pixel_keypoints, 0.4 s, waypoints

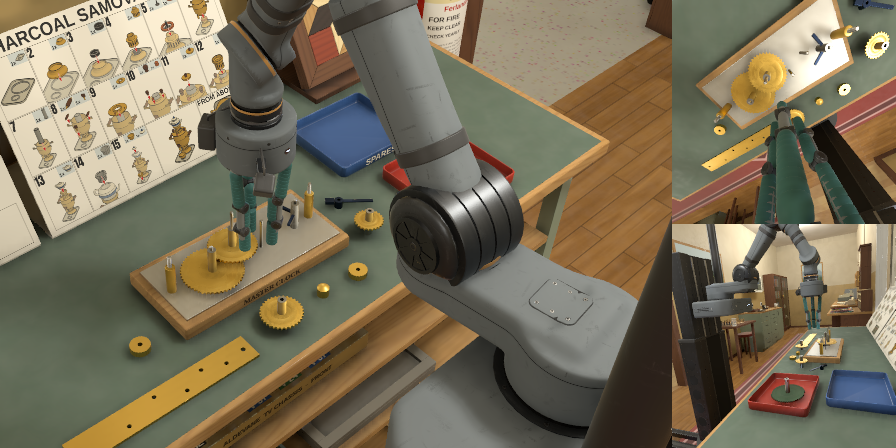R -109 12 1310, -6 74 67, 61 -51 61, 28. Base. Camera 1017, 5 -74 -67

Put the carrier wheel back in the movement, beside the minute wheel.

R448494493435605493457576493 B500500500
